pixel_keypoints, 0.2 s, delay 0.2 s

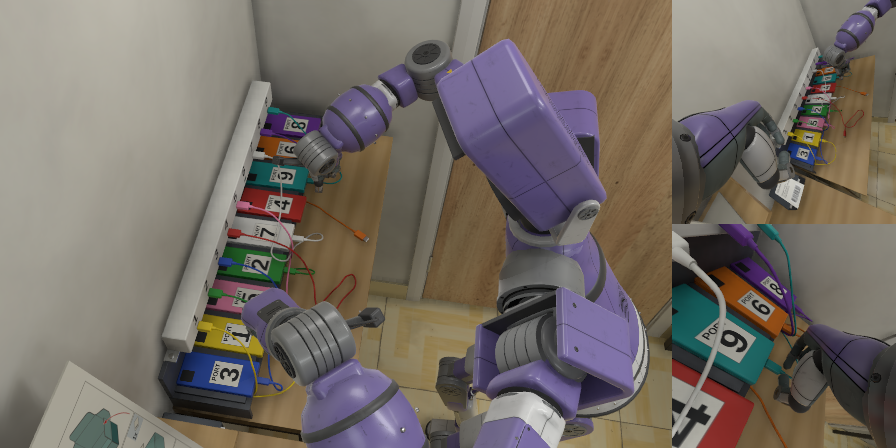R -31 -93 1499, 2 66 75, 20 -74 64, 3, tips 18 34 106, 18 60 107, 7 43 70, -10 41 64. L -71 160 883, 0 58 82, 58 67 -47, 5, tips 17 -32 106, 18 -62 108, 6 -43 74, -10 -41 66. Base. Camera 2078, 0 -58 -82

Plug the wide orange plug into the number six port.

R484380498485444497487431500t500499500i500501501m500500502r500499502 L441609500t500500501i500500499m500500500r500500500 B500500500
